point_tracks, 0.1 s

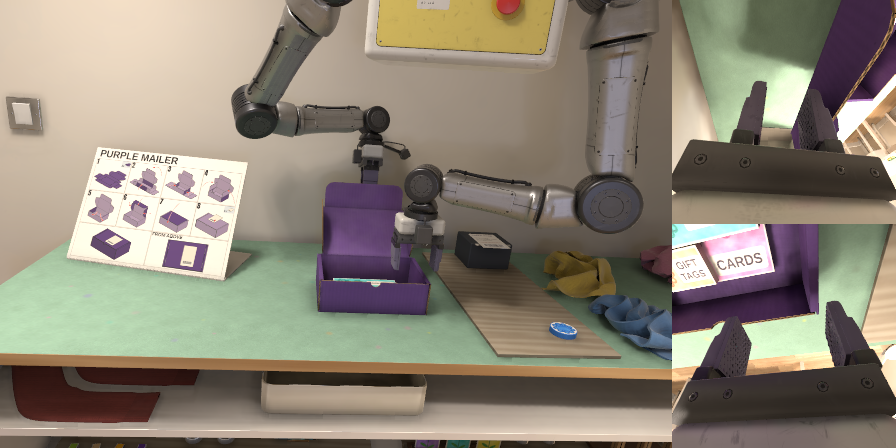R 169 83 974, -6 96 28, 100 4 9, 74. L 89 -106 1237, -6 100 4, 8 5 -100, 34. Base. Camera 466, 7 -95 -29
0: (420.4, 207.4, 0.939)
1: (392.3, 260.8, 0.969)
2: (435.2, 262.2, 0.978)
10: (370.6, 139.9, 1.232)
11: (369.3, 183.8, 1.210)
12: (366.3, 184.5, 1.264)
base: (0.000, 0.000, 0.000)

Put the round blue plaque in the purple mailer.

0: (449.6, 211.0, 0.928)
1: (420.5, 265.0, 0.958)
2: (463.7, 266.2, 0.966)
10: (370.8, 139.9, 1.232)
11: (369.4, 183.8, 1.211)
12: (366.4, 184.5, 1.264)
